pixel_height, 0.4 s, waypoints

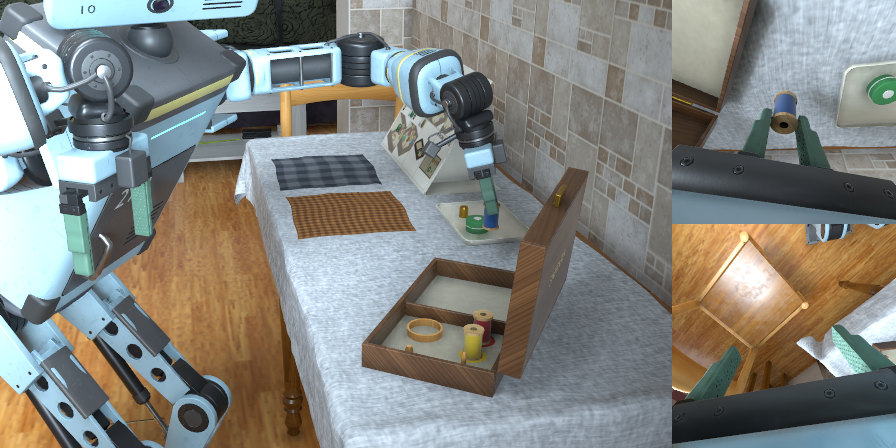R -260 377 878, 0 100 0, 34 0 94, 110. L 282 531 1410, 27 96 -4, 16 0 99, 30. Base. Camera 658, 0 37 93, 100 1 0

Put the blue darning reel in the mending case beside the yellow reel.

R114243280500500500500 L482234127501535500490 B500500500
